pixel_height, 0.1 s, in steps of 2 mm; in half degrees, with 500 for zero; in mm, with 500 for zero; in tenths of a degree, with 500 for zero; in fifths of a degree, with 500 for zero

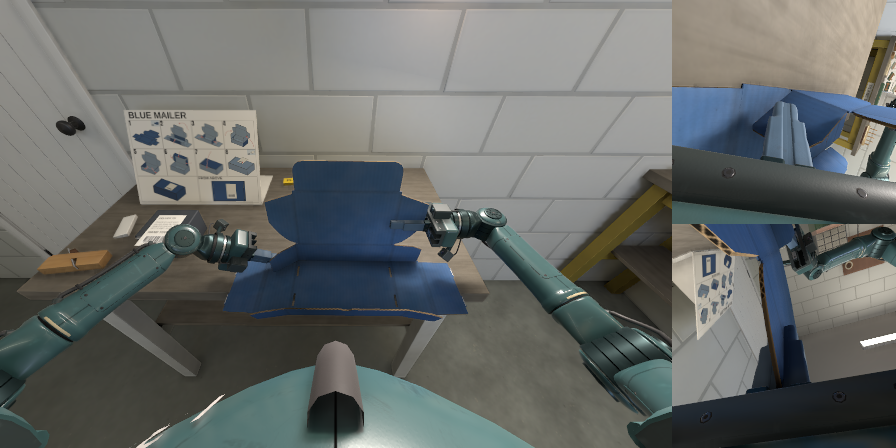R 136 369 404, -100 1 3, -3 -8 -100, 2. L -154 477 386, 76 59 27, 61 -79 0, 0. Base. Head 0 43. Camera 1352, 0 68 73, 100 0 0

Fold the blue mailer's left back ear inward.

R392230478497501497498 L284262438505486516501 B500500500 E500500
